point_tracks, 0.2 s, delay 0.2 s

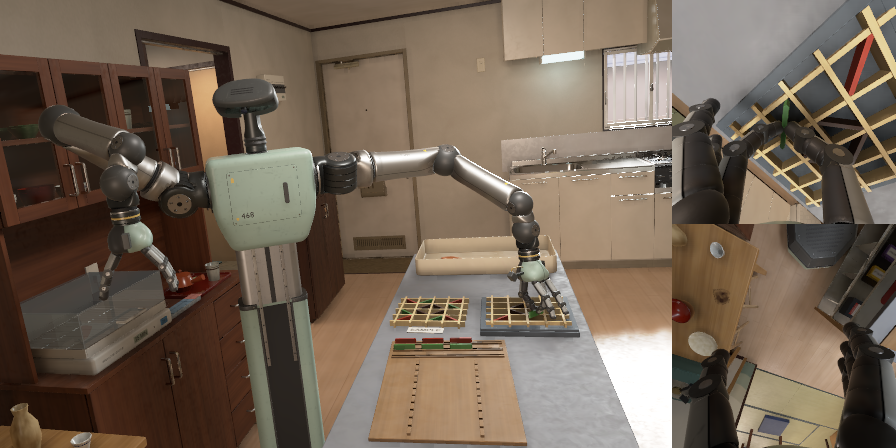R -435 140 1189, 11 97 20, 97 -15 20, 126, tips 0 -75 145, 23 74 147, 0 74 147, -23 74 147. L 586 247 1577, 16 98 10, -47 -1 88, 0, tips 0 10 144, 23 -78 145, 0 -8 146, -23 -82 144. Base. Camera 687, -11 -97 -20
0: (128.3, 233.7, 1.165)
1: (103.5, 292.1, 1.174)
2: (172.4, 280.7, 1.204)
3: (0.000, -0.075, 0.145)
4: (0.023, 0.074, 0.147)
5: (0.000, 0.074, 0.147)
6: (-0.023, 0.074, 0.147)
10: (529.8, 267.2, 1.566)
11: (532.2, 306.6, 1.586)
12: (537.7, 307.6, 1.568)
13: (0.000, 0.010, 0.144)
14: (0.023, -0.078, 0.145)
15: (0.000, -0.008, 0.146)
16: (-0.023, -0.082, 0.144)
base: (0.000, 0.000, 0.000)

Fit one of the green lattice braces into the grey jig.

0: (128.3, 233.7, 1.165)
1: (103.5, 292.2, 1.174)
2: (172.4, 280.6, 1.204)
10: (531.2, 267.3, 1.567)
11: (532.3, 307.0, 1.586)
12: (537.7, 308.0, 1.569)
13: (0.000, -0.009, 0.134)
15: (0.000, 0.022, 0.128)
